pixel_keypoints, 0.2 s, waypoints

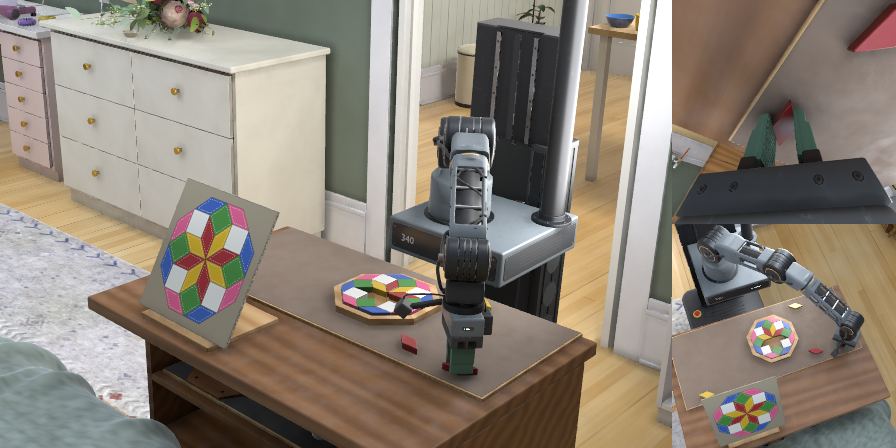R 209 233 1696, -2 93 36, -6 -36 93, 24. Camera 861, 1 -93 -36

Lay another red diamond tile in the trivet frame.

R626595497624699499619683496
